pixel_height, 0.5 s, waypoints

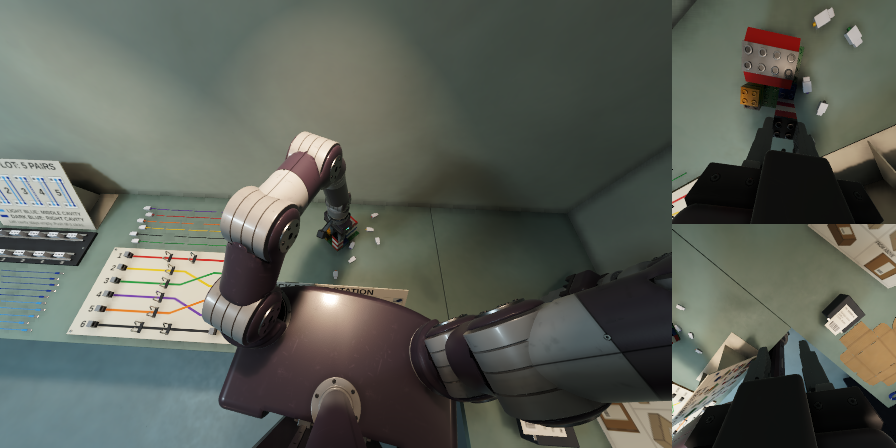R 462 525 94, 1 100 -1, 75 -1 -66, 42. L 6 811 424, 0 100 0, 67 0 -74, 31. Base. Head 12 60. Camera 928, 0 87 50, 100 0 0

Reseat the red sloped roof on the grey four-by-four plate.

R557310402500500500500 L337233115500500500511 B500500500
